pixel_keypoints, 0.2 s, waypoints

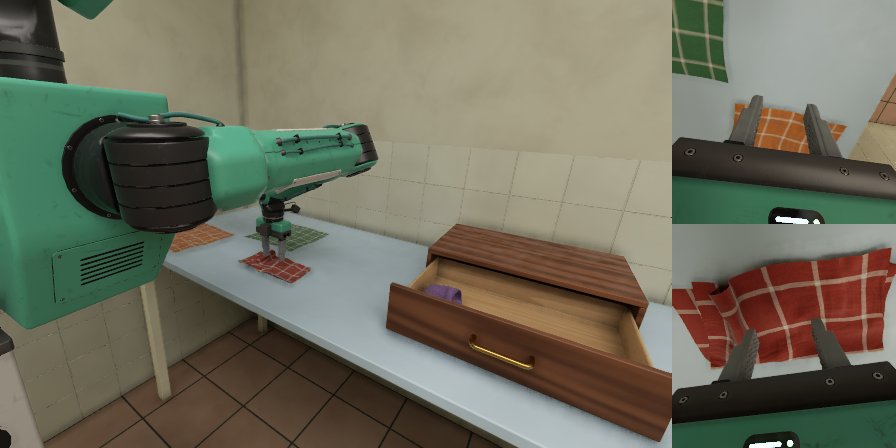R -204 102 1031, -4 95 30, 84 20 -51, 57. L -392 -64 1137, -3 95 31, -56 24 -79, 45. Base. Camera 462, 4 -95 -31

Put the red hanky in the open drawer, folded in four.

R438504510430551510447560510 L389423499 B500500500
